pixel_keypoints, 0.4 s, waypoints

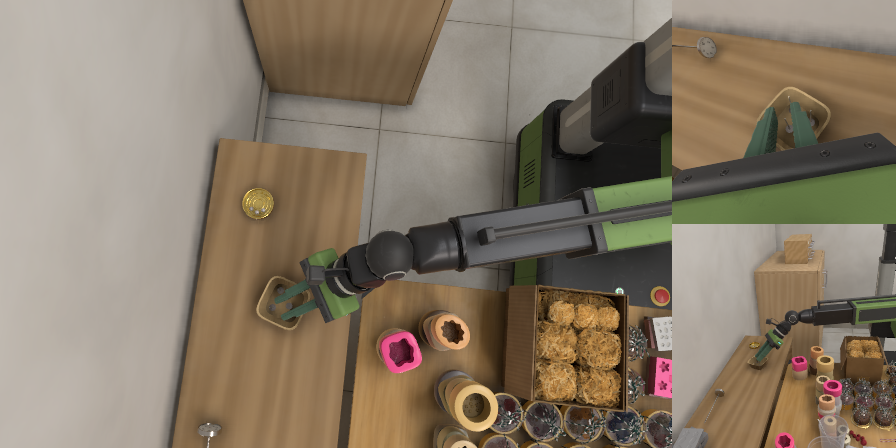R -90 150 894, -67 40 62, -40 -90 15, 20. Camera 964, 1 -17 -99

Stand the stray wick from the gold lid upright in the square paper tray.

R533561480482617457473585457
